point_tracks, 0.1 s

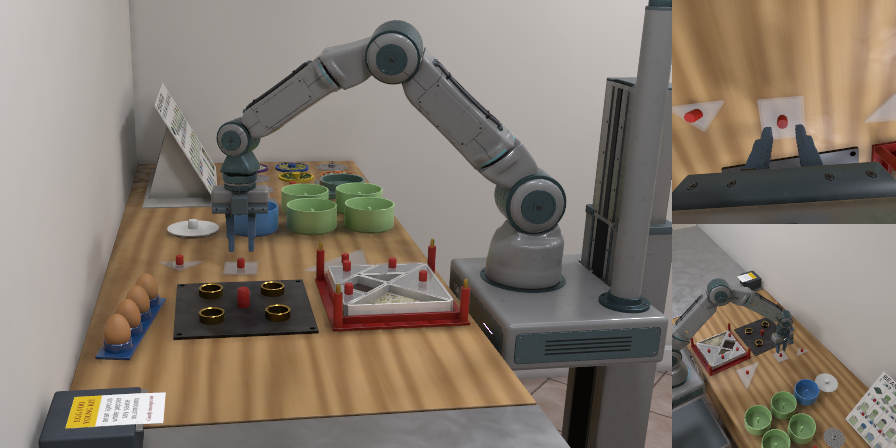R -193 43 1714, -1 95 30, 100 -1 6, 28. Base. Camera 609, 2 -95 -30
0: (239.1, 187.0, 1.678)
1: (228.5, 244.1, 1.712)
2: (252.4, 243.9, 1.715)
base: (0.000, 0.000, 0.000)

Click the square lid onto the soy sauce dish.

0: (238.7, 190.6, 1.682)
1: (227.5, 247.3, 1.717)
2: (251.4, 247.4, 1.719)
